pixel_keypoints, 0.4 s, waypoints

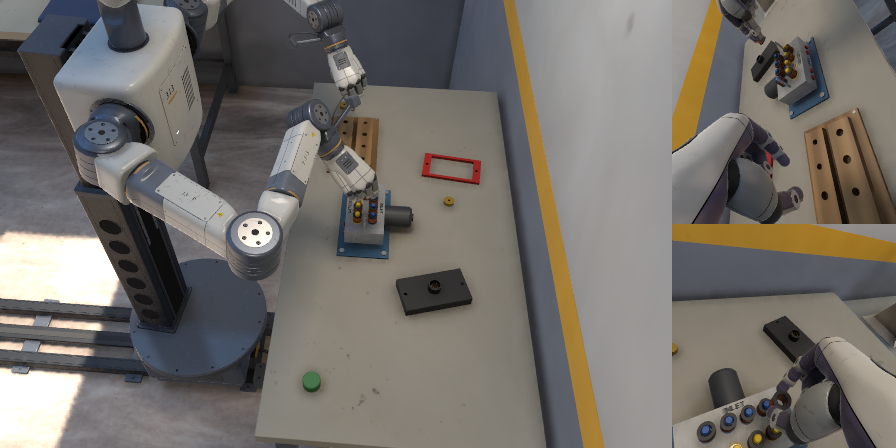R 70 -74 1339, 24 45 86, 65 59 -49, 7, tips 15 31 124, 16 62 125, 6 45 63, -11 43 56, -22 42 51. L 36 -319 1548, 25 56 79, -27 -75 61, 14, tips 15 -26 124, 15 -67 126, 6 -43 74, -10 -41 66, -21 -39 59. Base. Camera 1144, 0 -63 -77

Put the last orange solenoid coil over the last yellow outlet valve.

R512399548520436543525444546t501511497i502490497m500500500r501500500l501499501 L501264500511309502514323498t500500500i501500500m500500500r500500500l500500500 B499500500
